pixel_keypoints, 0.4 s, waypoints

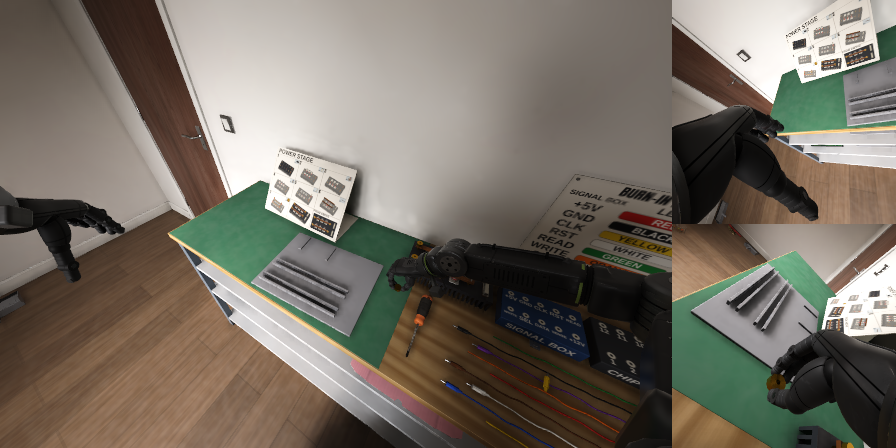R 180 180 650, 0 76 65, -83 -36 42, 13, tips 12 25 105, 21 51 106, 5 51 105, -8 36 47, -18 35 42. L -377 40 352, 0 76 65, 13 64 -75, 81, tips 13 10 103, 18 -89 104, 3 -90 105, -11 -90 102, -24 -88 86. Base. Camera 664, 0 -76 -65

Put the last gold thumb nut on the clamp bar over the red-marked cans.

R613541527603585528595580519t503517495i497489496m500495498r500500500l501499501 L194436502237576502281505501 B500500500
